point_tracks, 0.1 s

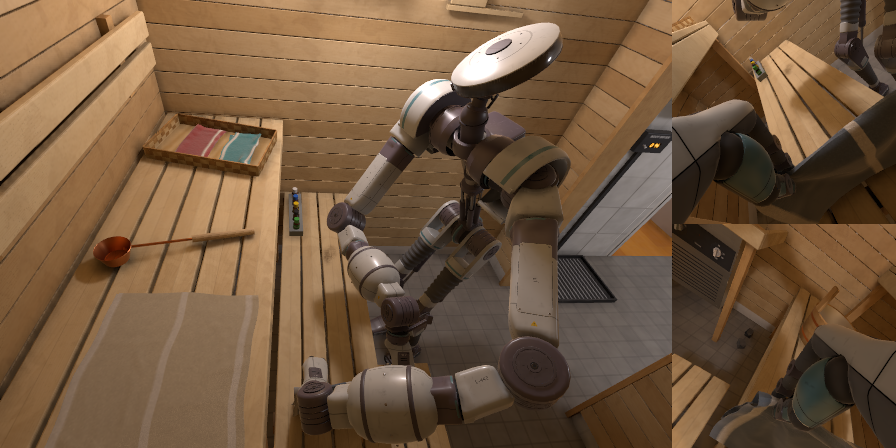R 180 486 1012, -13 73 67, 7 68 -73, 0, tips 20 45 154, 30 62 154, 6 60 154. L -69 475 980, -19 69 70, 6 72 -69, 0, tips 21 -45 154, 30 -63 155, 6 -60 154. Base. Camera 1230, 11 -71 -69
0: (405.6, 367.1, 0.932)
1: (394.2, 381.3, 1.020)
2: (395.6, 388.1, 1.005)
3: (0.020, 0.045, 0.154)
4: (0.030, 0.062, 0.154)
5: (0.006, 0.060, 0.154)
10: (317.4, 370.4, 0.896)
11: (311.3, 389.9, 0.973)
12: (311.2, 382.7, 0.987)
13: (0.021, -0.045, 0.154)
14: (0.030, -0.063, 0.155)
15: (0.006, -0.060, 0.154)
base: (0.000, 0.000, 0.000)

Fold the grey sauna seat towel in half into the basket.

0: (405.6, 367.2, 0.932)
1: (394.3, 381.2, 1.020)
2: (395.6, 388.1, 1.006)
3: (0.022, 0.059, 0.150)
4: (0.029, 0.055, 0.152)
5: (0.006, 0.057, 0.153)
10: (317.4, 370.4, 0.897)
11: (311.3, 389.9, 0.974)
12: (311.2, 382.7, 0.987)
13: (0.022, -0.059, 0.150)
14: (0.029, -0.054, 0.152)
15: (0.006, -0.057, 0.152)
